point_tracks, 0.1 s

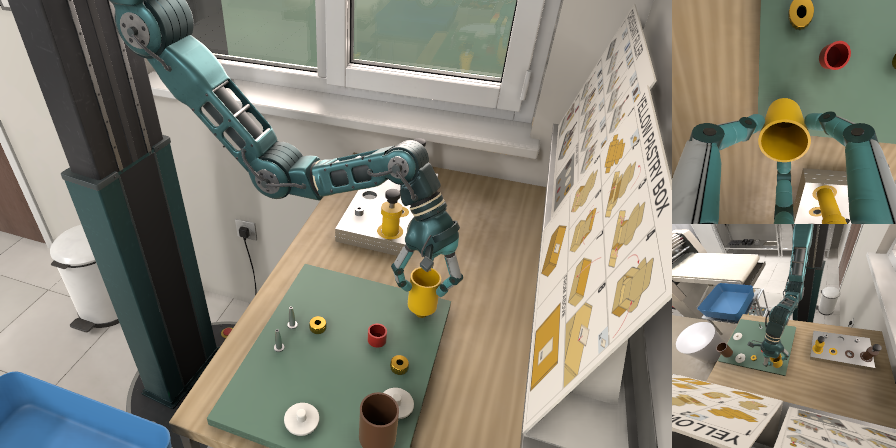R 171 107 997, 1 79 61, -72 -42 55, 55, tips 0 -34 153, 32 18 153, -32 18 153. Base. Camera 810, -1 -79 -61
0: (431.6, 230.0, 0.923)
1: (441.2, 288.9, 0.976)
2: (409.2, 269.9, 1.018)
3: (0.000, -0.034, 0.153)
4: (0.032, 0.018, 0.153)
5: (-0.032, 0.018, 0.153)
base: (0.000, 0.000, 0.000)

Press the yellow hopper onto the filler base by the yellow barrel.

0: (431.8, 229.1, 0.922)
1: (437.7, 286.0, 0.979)
2: (412.7, 271.1, 1.012)
3: (0.000, -0.026, 0.150)
4: (0.022, 0.012, 0.150)
5: (-0.022, 0.012, 0.150)
